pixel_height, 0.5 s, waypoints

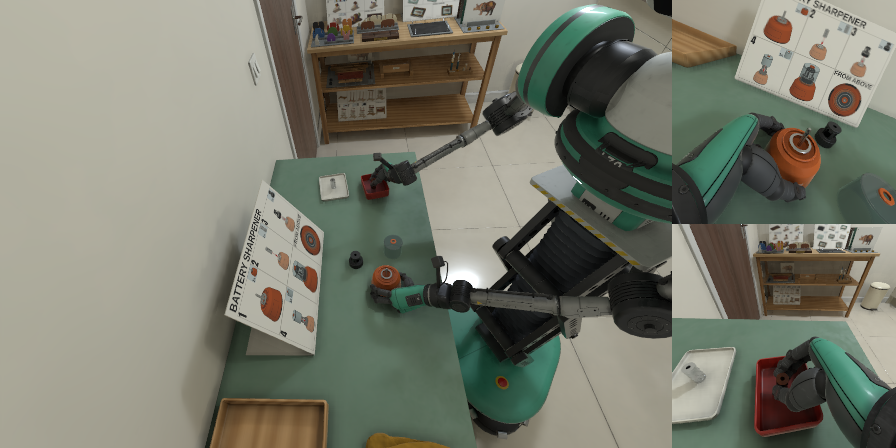R 63 821 899, -57 81 17, 28 0 96, 11, tips 15 32 124, 24 56 125, 6 59 125, -10 43 56, -22 41 51. L 69 837 465, -38 57 73, 89 0 46, 79, tips 16 2 124, 24 -91 126, 6 -93 126, -10 -43 56, -22 -41 51. Base. Camera 860, -8 76 64, 99 10 0

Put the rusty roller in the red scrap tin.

R373180037500500500489t499510497i499498499m500492496r500500500l500500500 L386282022500500500485t502455495i498523499m500520497r500500500l501501501 B500500500
